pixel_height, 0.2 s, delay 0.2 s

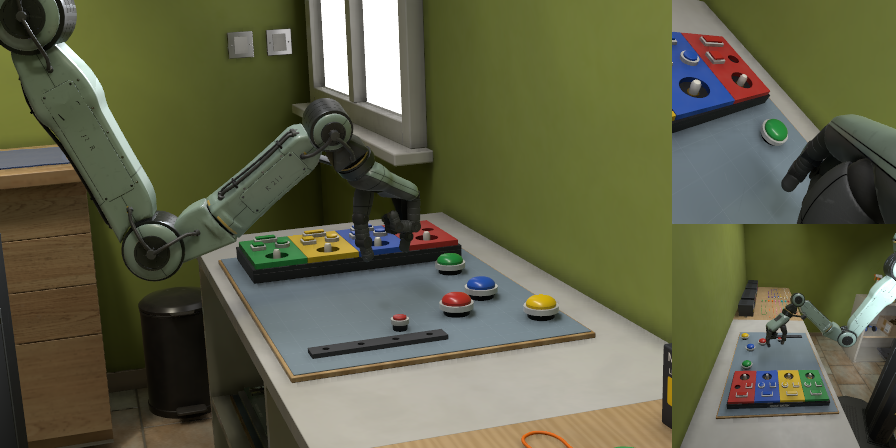R 63 471 1757, 0 100 0, 82 0 58, 38, tips 19 16 149, 20 95 150, 8 53 89, -13 49 80. Base. Camera 572, -1 24 97, 100 5 0

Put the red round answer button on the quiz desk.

R393262101500523500501t500500500i500500500m500500500r500500499 B500500500
